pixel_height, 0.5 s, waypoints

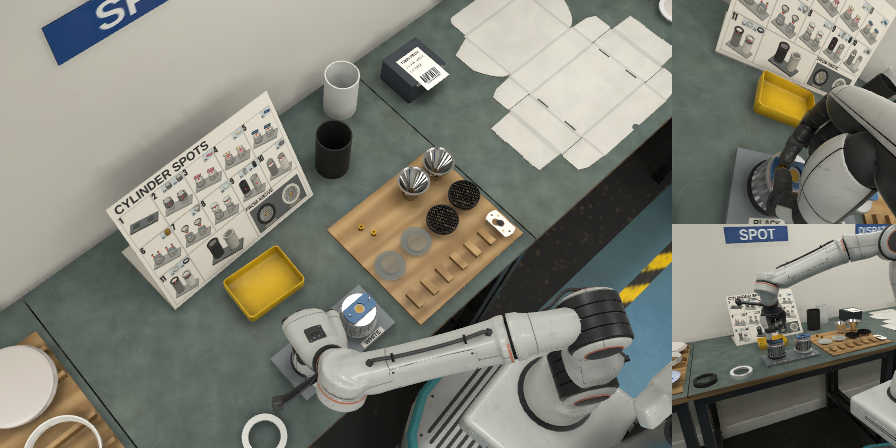R -7 1479 439, -1 100 0, -37 0 93, 0, tips 25 52 154, 26 80 157, 9 64 89, -15 61 79, -31 59 72. Base. Camera 1566, 4 89 45, 100 -4 0

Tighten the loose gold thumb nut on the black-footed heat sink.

R301357087501600498500t501507497i501492496m500500500r500501500l501499501 B500500500
